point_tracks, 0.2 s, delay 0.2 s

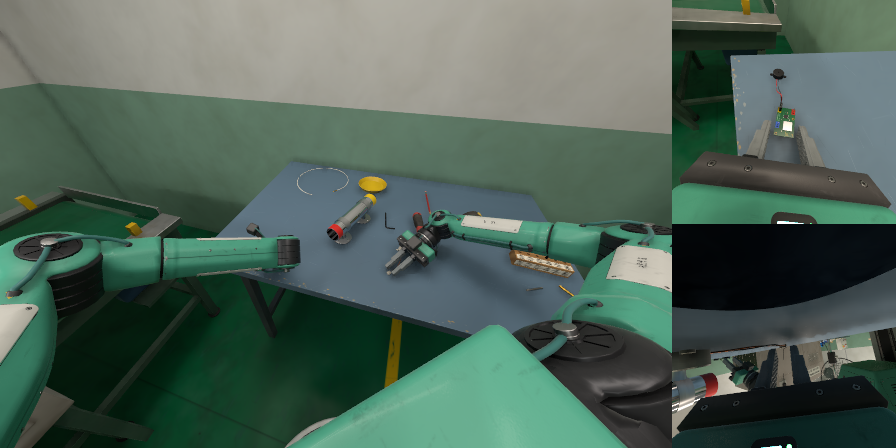R 174 137 691, -76 65 -4, 52 57 -64, 19. L -255 98 732, -62 13 78, 63 -52 58, 38. Camera 578, 0 -75 -66
0: (420.3, 242.0, 0.696)
1: (387.2, 263.1, 0.703)
2: (395.7, 271.8, 0.679)
10: (271.5, 252.1, 0.638)
11: (264.2, 247.9, 0.749)
12: (249.4, 258.6, 0.715)

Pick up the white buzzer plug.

0: (420.4, 242.4, 0.696)
1: (387.3, 263.5, 0.704)
2: (395.9, 272.3, 0.679)
10: (271.9, 252.6, 0.640)
11: (264.6, 248.4, 0.751)
12: (249.8, 259.0, 0.717)
